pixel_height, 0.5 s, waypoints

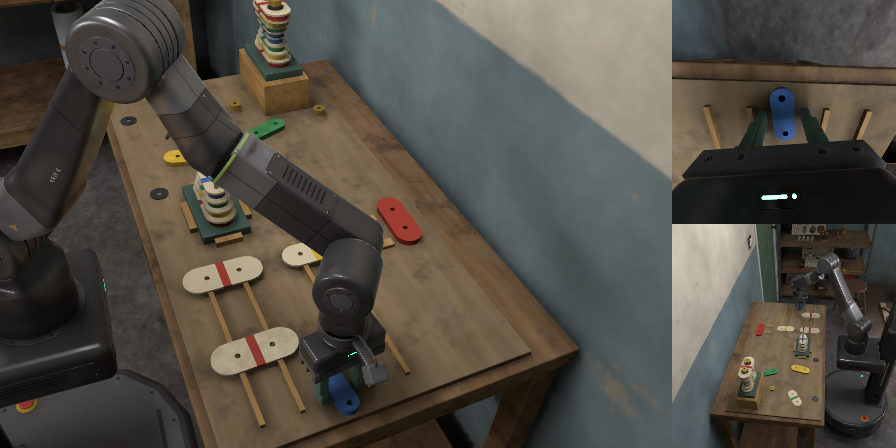R 36 795 534, 0 100 0, -86 0 -51, 49. Camera 823, 3 67 74, 100 -4 0

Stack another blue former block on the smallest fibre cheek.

R338382035500500500469
